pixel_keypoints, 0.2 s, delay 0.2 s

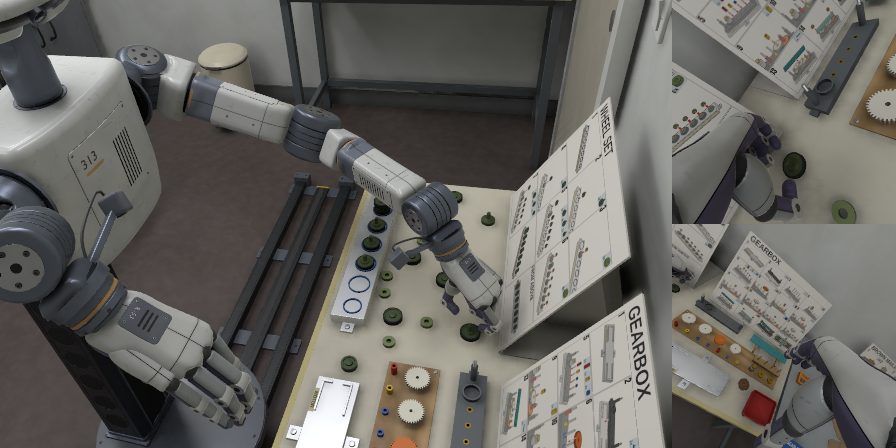R -149 171 636, 9 74 67, 96 11 -26, 96, tips 15 -12 123, 21 106 124, 4 106 125, -13 107 122, -28 104 102. L 233 173 1042, 8 74 67, -70 -44 57, 26, tips 16 -18 107, 16 -75 108, 6 -43 74, -9 -40 66, -22 -39 60. Base. Camera 872, -9 -74 -67

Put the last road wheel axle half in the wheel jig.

R328629501313721501410750501 L639579497625640496644657499t500500500i500500500m500500499r500500500l500500499
